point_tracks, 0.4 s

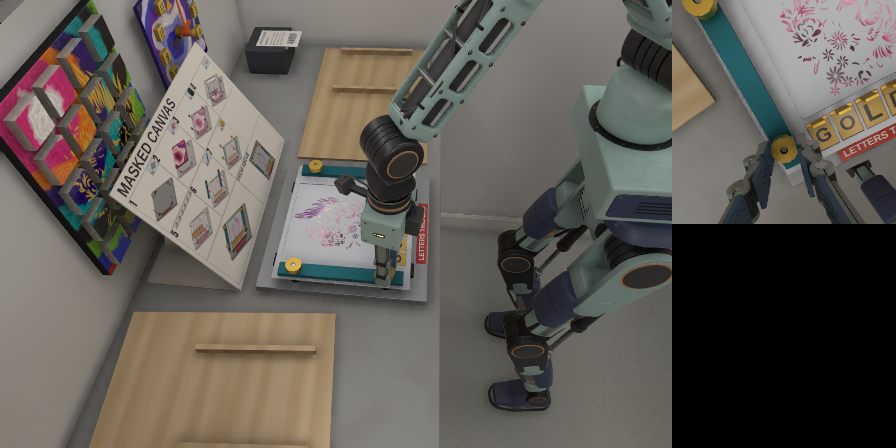R 89 76 854, 6 62 78, 36 -74 57, 27. Base. Camera 799, -6 -62 -78
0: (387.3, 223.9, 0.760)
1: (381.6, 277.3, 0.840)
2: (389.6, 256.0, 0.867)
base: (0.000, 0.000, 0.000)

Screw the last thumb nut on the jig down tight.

0: (387.9, 223.9, 0.759)
1: (376.0, 269.6, 0.850)
2: (396.9, 262.9, 0.856)
